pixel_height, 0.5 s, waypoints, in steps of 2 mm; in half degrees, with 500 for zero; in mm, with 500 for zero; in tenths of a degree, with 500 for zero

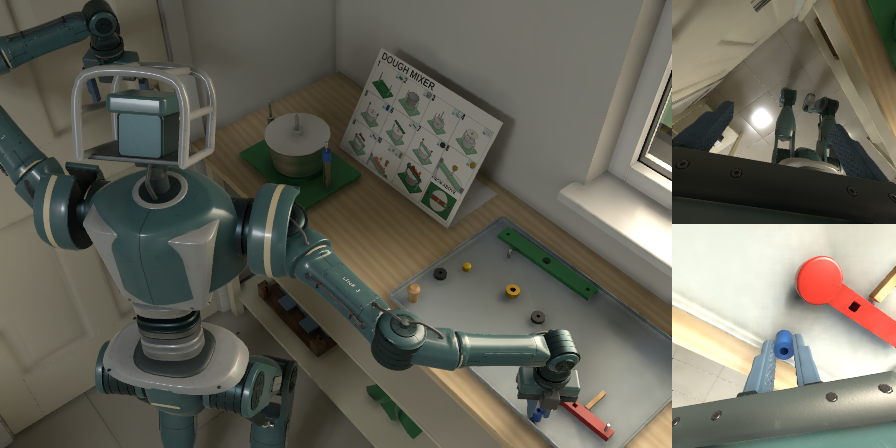R 399 1350 759, 1 100 -2, 100 -1 -8, 20. L -491 1026 1360, 0 100 0, 98 0 -18, 110. Base. Camera 2203, -1 73 69, 100 1 0

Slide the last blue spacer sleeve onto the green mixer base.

R535397438500500500480 L121099588 B500500500
